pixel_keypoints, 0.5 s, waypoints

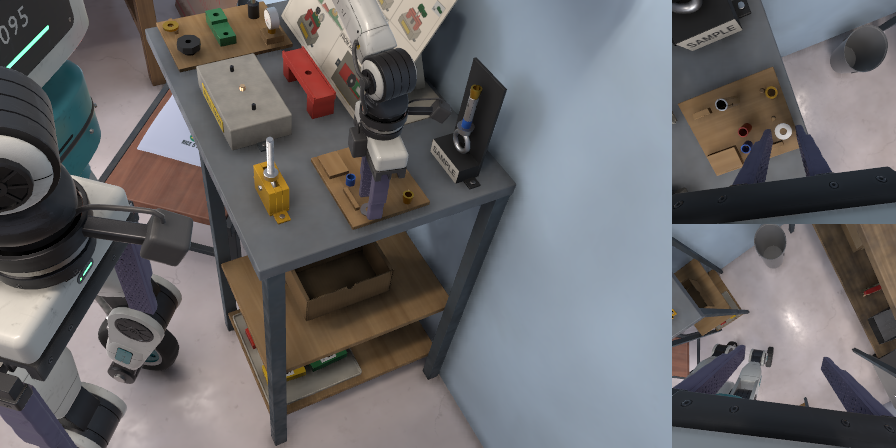R -193 120 530, -6 63 77, -26 74 -62, 128. L 58 -38 1065, -5 63 77, 23 76 -61, 40. Base. Camera 831, 6 -63 -77

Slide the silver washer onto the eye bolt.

R229596498 L540395511536489512528453509 B500500500
